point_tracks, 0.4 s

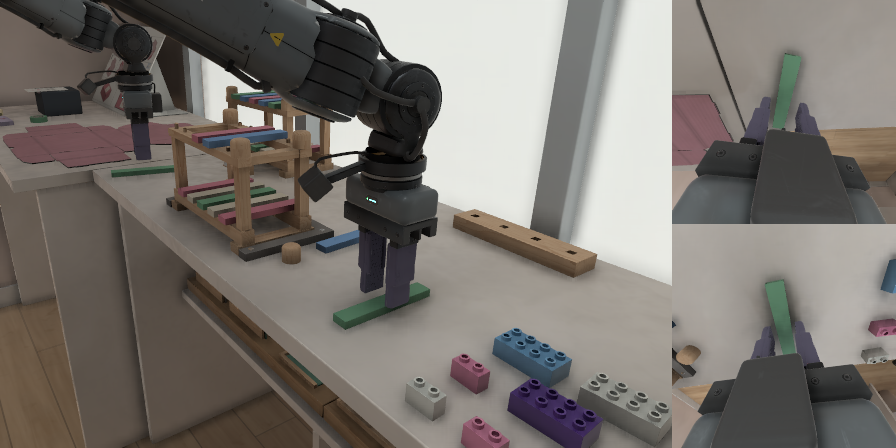R 54 71 593, -2 93 36, 60 30 -74, 32. L -393 -148 1071, -2 93 36, 39 34 -85, 38. Base. Camera 308, 2 -93 -36
0: (389.8, 183.6, 0.549)
1: (368.5, 277.2, 0.612)
2: (399.3, 295.2, 0.573)
10: (134.7, 89.6, 1.027)
11: (142.6, 153.4, 1.046)
12: (140.2, 146.9, 1.096)
base: (0.000, 0.000, 0.000)

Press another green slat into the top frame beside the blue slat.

0: (389.4, 196.5, 0.554)
1: (368.6, 288.0, 0.617)
2: (399.1, 306.6, 0.579)
10: (134.7, 89.6, 1.027)
11: (142.6, 153.4, 1.046)
12: (140.3, 146.9, 1.096)
